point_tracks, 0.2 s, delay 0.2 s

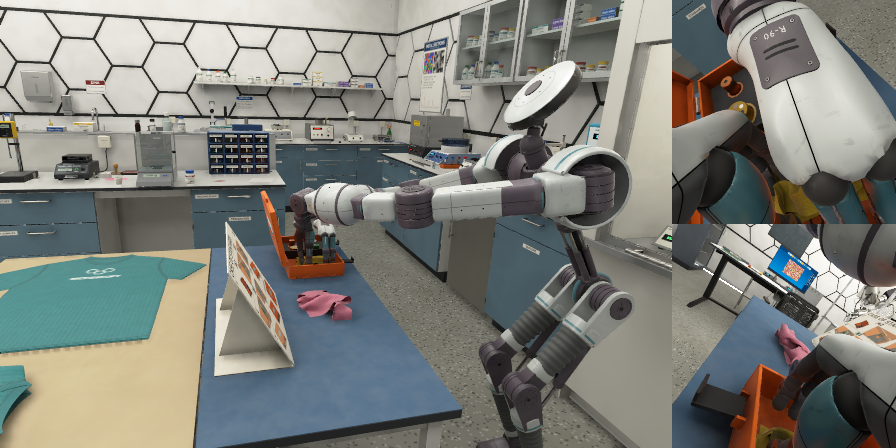R -31 140 1678, 0 100 -6, 8 -6 -100, 32, tips 22 32 153, 34 83 155, 9 84 155. L -112 141 1677, 8 100 -2, 30 -4 -95, 33, tips 21 -32 153, 33 -86 154, 9 -84 155. Base. Camera 1445, 3 -96 -28
0: (327.2, 228.2, 1.685)
1: (326.7, 258.9, 1.704)
2: (327.4, 259.2, 1.653)
3: (0.022, 0.032, 0.153)
4: (0.034, 0.083, 0.155)
5: (0.009, 0.084, 0.155)
10: (303.8, 228.6, 1.679)
11: (307.8, 259.6, 1.651)
12: (304.6, 259.1, 1.702)
13: (0.021, -0.032, 0.153)
14: (0.033, -0.086, 0.154)
15: (0.009, -0.084, 0.155)
base: (0.000, 0.000, 0.000)

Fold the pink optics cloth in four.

0: (327.4, 213.3, 1.660)
1: (326.6, 242.9, 1.702)
2: (327.1, 245.3, 1.651)
3: (0.022, 0.033, 0.153)
5: (0.009, 0.084, 0.154)
10: (304.8, 213.9, 1.647)
11: (307.5, 246.0, 1.644)
12: (304.2, 243.4, 1.691)
13: (0.021, -0.033, 0.153)
14: (0.033, -0.084, 0.155)
15: (0.009, -0.083, 0.155)
